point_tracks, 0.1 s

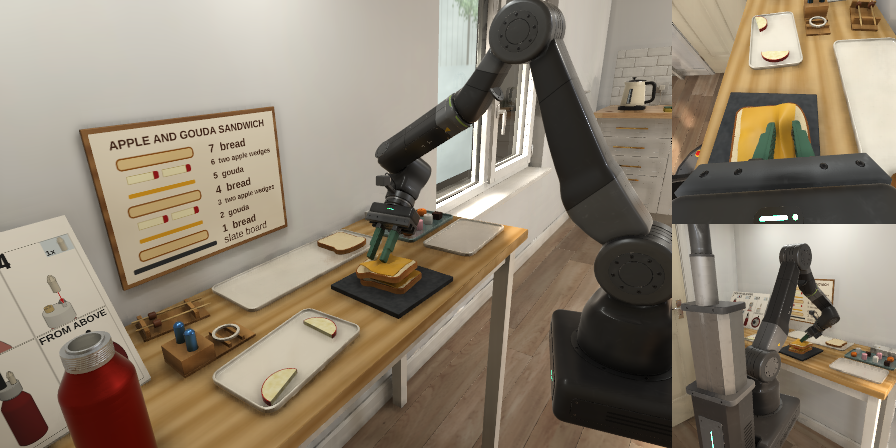R 95 70 913, -39 88 -28, -79 -16 59, 23. Base. Camera 1294, -7 -94 -34
0: (395.4, 208.0, 0.947)
1: (385.3, 256.2, 0.901)
2: (369.0, 252.3, 0.926)
base: (0.000, 0.000, 0.000)

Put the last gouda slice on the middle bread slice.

0: (395.2, 208.0, 0.948)
1: (385.3, 256.2, 0.901)
2: (369.0, 252.4, 0.926)
